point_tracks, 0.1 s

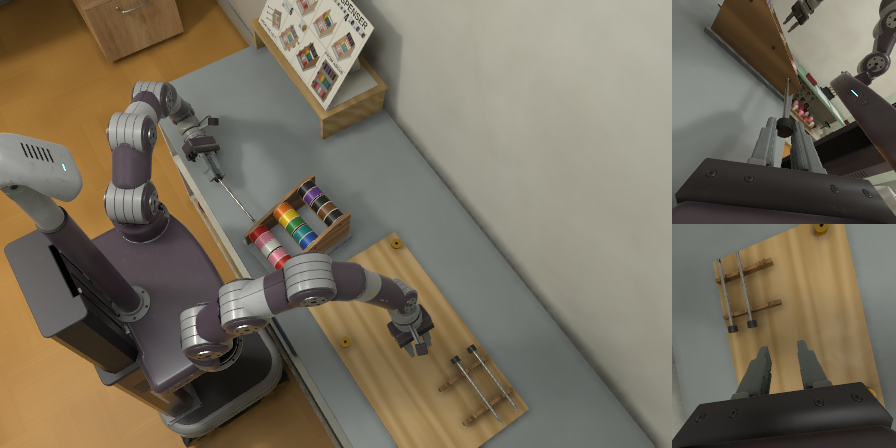R 202 299 1422, 29 63 72, -85 51 -10, 38. L -355 -144 1708, 50 85 -17, -62 21 -76, 23. Base. Camera 1548, 2 -43 -90
0: (407.6, 319.7, 1.336)
1: (427.0, 338.2, 1.425)
2: (407.3, 350.7, 1.419)
10: (196.4, 140.9, 1.729)
11: (209.4, 175.4, 1.692)
12: (220.6, 173.3, 1.725)
base: (0.000, 0.000, 0.000)

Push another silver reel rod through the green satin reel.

0: (430.3, 339.1, 1.334)
1: (449.4, 354.8, 1.425)
2: (430.0, 367.9, 1.420)
10: (197.0, 142.5, 1.735)
11: (213.0, 176.4, 1.707)
12: (218.2, 175.4, 1.722)
